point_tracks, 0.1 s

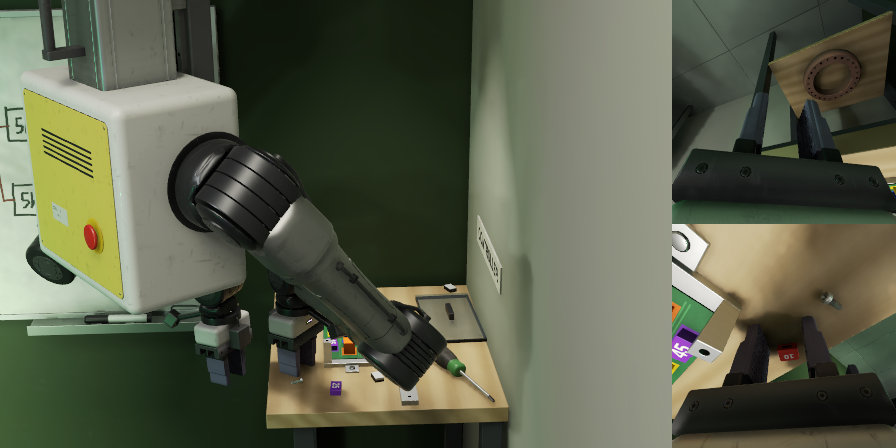R -67 242 1879, 2 94 34, -54 30 -79, 36. L -191 261 1894, 8 95 31, 54 -30 78, 32. Base. Camera 884, -2 -94 -34
0: (294.4, 298.8, 1.837)
1: (305.4, 355.2, 1.901)
2: (287.3, 368.0, 1.857)
10: (219.3, 308.2, 1.857)
11: (236.0, 365.0, 1.915)
12: (217.6, 377.2, 1.874)
base: (0.000, 0.000, 0.000)

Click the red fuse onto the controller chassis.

0: (294.4, 298.7, 1.837)
1: (301.9, 357.6, 1.892)
2: (290.9, 365.4, 1.865)
